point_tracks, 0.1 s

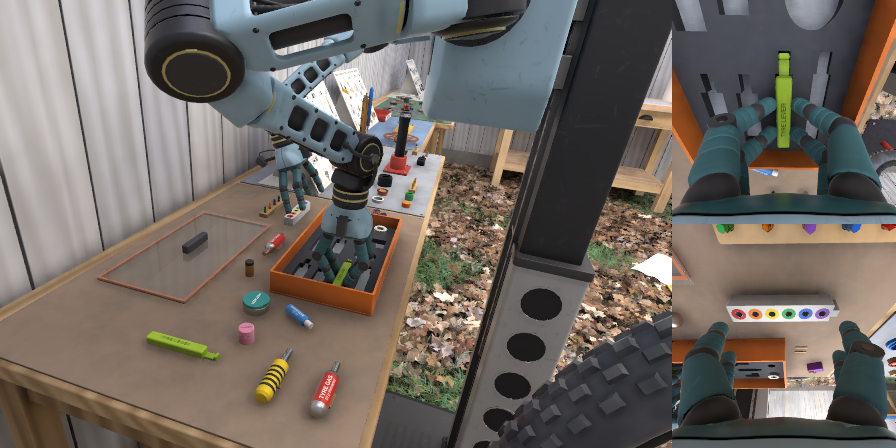R -75 -65 1002, 31 91 29, 29 -38 88, 112, tips 19 -66 131, 19 66 131, -19 66 131, -19 -66 131. L 11 86 742, -9 91 41, 96 19 -21, 14, tips 18 15 131, 19 -15 131, -19 -15 131, -19 15 132. Base. Camera 422, 8 -90 -42
0: (287.1, 149.2, 0.968)
1: (293.7, 205.6, 0.945)
2: (313.3, 188.1, 1.060)
3: (0.019, -0.066, 0.131)
4: (0.019, 0.066, 0.131)
5: (-0.019, 0.066, 0.131)
6: (-0.019, -0.066, 0.131)
10: (347.6, 209.7, 0.692)
11: (350.1, 272.9, 0.738)
12: (332.1, 268.9, 0.745)
13: (0.018, 0.015, 0.131)
14: (0.019, -0.015, 0.131)
15: (-0.019, -0.015, 0.131)
16: (-0.019, 0.015, 0.132)
base: (0.000, 0.000, 0.000)

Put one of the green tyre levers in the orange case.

10: (347.4, 209.0, 0.692)
11: (351.8, 272.6, 0.737)
12: (330.1, 267.9, 0.746)
13: (0.018, 0.017, 0.131)
14: (0.019, -0.018, 0.131)
15: (-0.019, -0.018, 0.131)
16: (-0.019, 0.017, 0.131)
